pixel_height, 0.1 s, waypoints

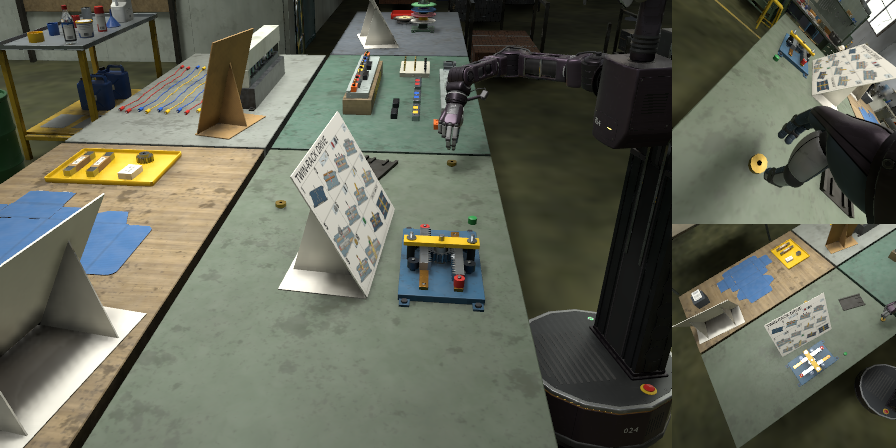R 343 665 1787, 0 100 0, -38 0 -92, 43, tips 12 12 104, 20 67 106, 5 67 105, -8 34 56, -18 33 50. Base. Camera 739, -1 46 89, 100 2 0

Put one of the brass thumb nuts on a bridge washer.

R452147058500501500501t500500500i500499499m499500500r500499500l500500500 B500500500
